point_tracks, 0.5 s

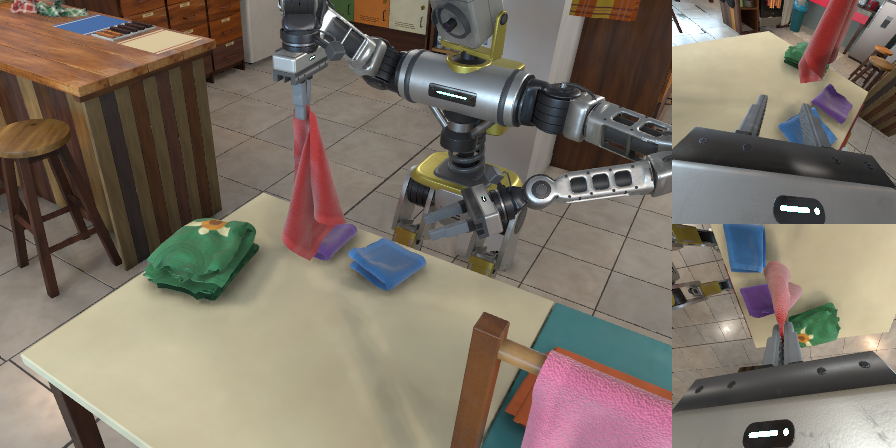R -63 -211 1080, 0 82 57, -49 49 -72, 3. L 190 4 1128, -94 31 15, -5 -56 83, 46. Base. Camera 1659, 1 -83 -56
0: (299.5, 46.7, 1.012)
1: (304.8, 108.2, 1.089)
2: (298.3, 112.6, 1.072)
10: (492.3, 205.7, 1.110)
11: (429.1, 215.7, 1.156)
12: (435.4, 234.5, 1.101)
base: (0.000, 0.000, 0.000)

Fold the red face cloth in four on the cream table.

0: (314.3, 58.3, 0.971)
1: (318.3, 121.6, 1.047)
2: (312.3, 126.2, 1.031)
10: (492.3, 205.8, 1.110)
11: (429.2, 215.7, 1.156)
12: (435.4, 234.5, 1.101)
